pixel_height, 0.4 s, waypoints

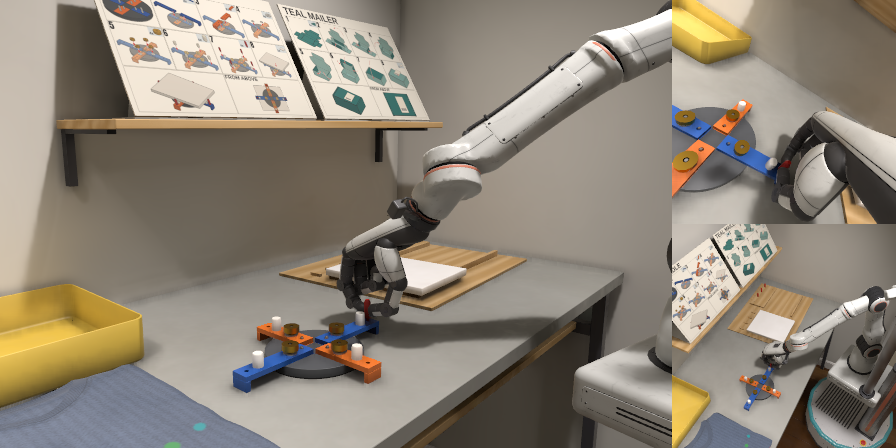R 56 327 916, -6 100 -6, -71 0 71, 0, tips 24 52 154, 26 78 156, 10 64 89, -14 61 79, -31 59 72. Base. Camera 358, 0 18 98, 100 0 0

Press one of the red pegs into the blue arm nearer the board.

R367319023500500500500t504524487i505477486m500500500r500500500l501500500 B500500500
